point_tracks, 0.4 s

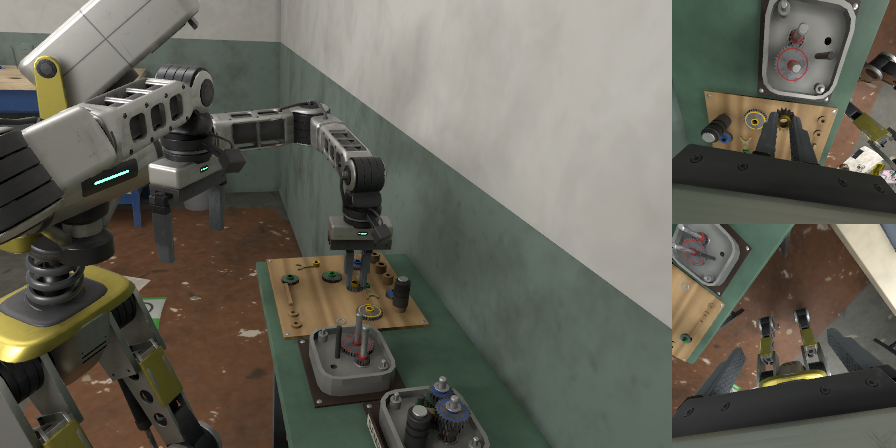R -206 18 761, -5 91 40, -37 36 -86, 110. L 37 104 994, -6 91 40, -99 0 -15, 17. Base. Camera 621, 5 -91 -40
0: (187.6, 155.4, 0.713)
1: (217.7, 219.8, 0.817)
2: (163.3, 253.7, 0.705)
10: (359.8, 220.1, 0.946)
11: (345.1, 278.3, 0.991)
12: (364.3, 278.0, 0.997)
base: (0.000, 0.000, 0.000)

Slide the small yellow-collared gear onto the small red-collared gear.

0: (187.5, 155.4, 0.713)
1: (217.6, 219.8, 0.817)
2: (163.2, 253.8, 0.705)
10: (368.4, 241.0, 0.874)
11: (357.3, 303.2, 0.920)
12: (368.5, 302.3, 0.925)
